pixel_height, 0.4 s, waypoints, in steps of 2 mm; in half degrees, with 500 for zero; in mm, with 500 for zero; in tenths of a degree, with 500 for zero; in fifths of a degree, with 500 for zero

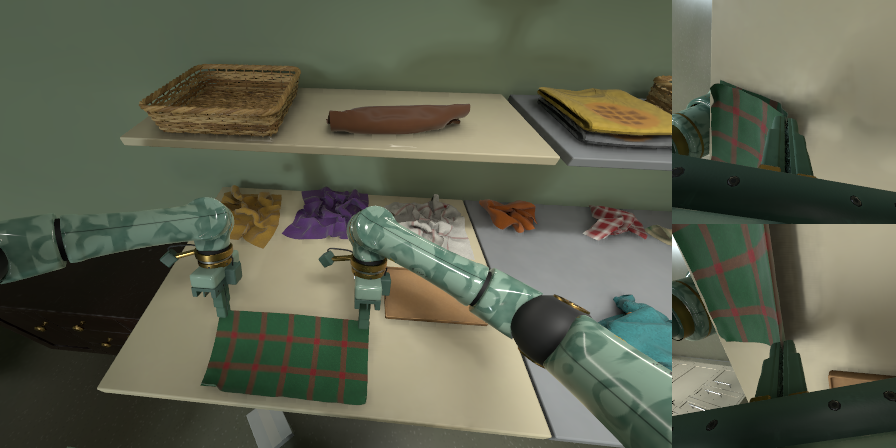R 58 540 239, -3 91 -42, 7 42 90, 2. L -245 541 265, -3 91 -41, 8 41 91, 2. Base. Head 6 46. Camera 1409, 0 72 70, 100 0 0

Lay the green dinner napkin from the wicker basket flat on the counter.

R362310423497501500501 L231300423498500501501
